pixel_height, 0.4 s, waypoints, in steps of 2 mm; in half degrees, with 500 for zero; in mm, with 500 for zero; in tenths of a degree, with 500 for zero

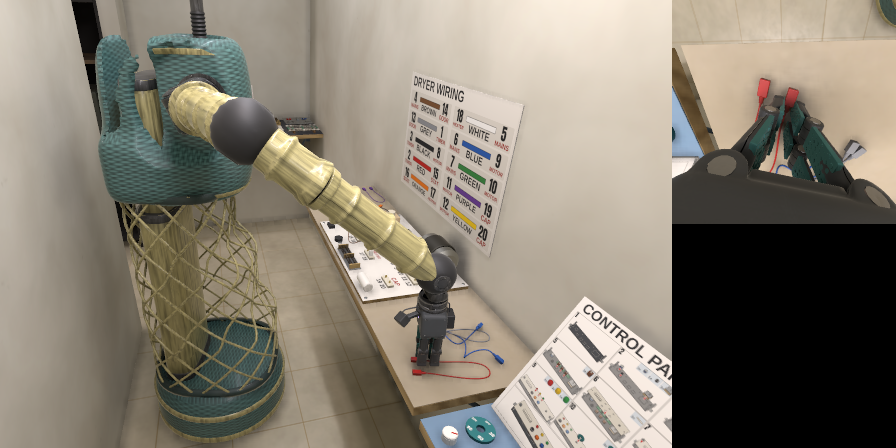R 240 714 752, 6 100 0, 4 0 100, 11. Base. Camera 1589, 2 45 90, 100 -3 0

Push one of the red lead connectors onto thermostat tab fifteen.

R429341460501531502498 B500500500
